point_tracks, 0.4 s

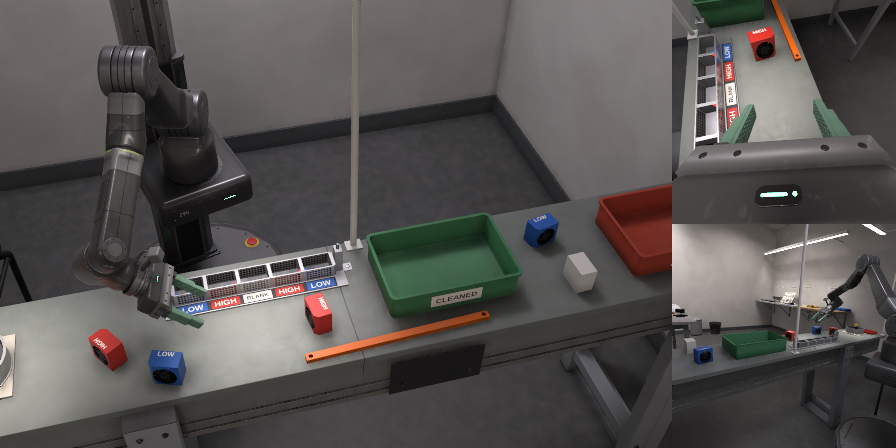R -281 169 1588, 79 43 44, 7 65 -76, 76. Base. Camera 2097, -1 -72 -69
0: (144.2, 282.5, 1.535)
1: (198.5, 289.0, 1.624)
2: (195.5, 323.3, 1.551)
base: (0.000, 0.000, 0.000)

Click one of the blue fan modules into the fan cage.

0: (114.9, 312.7, 1.507)
1: (169.8, 324.1, 1.596)
2: (158.6, 362.3, 1.527)
